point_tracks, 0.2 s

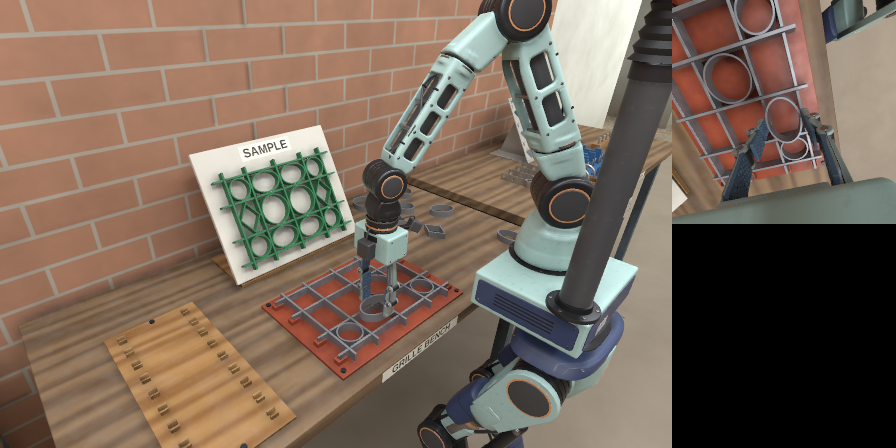R 89 165 909, -1 88 48, 66 36 -66, 57. Base. Camera 650, 0 -88 -48
0: (378.6, 251.9, 0.851)
1: (363.1, 289.9, 0.934)
2: (388.8, 306.9, 0.884)
base: (0.000, 0.000, 0.000)

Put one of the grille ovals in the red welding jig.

0: (378.4, 253.4, 0.850)
1: (363.9, 292.2, 0.930)
2: (386.8, 307.5, 0.885)
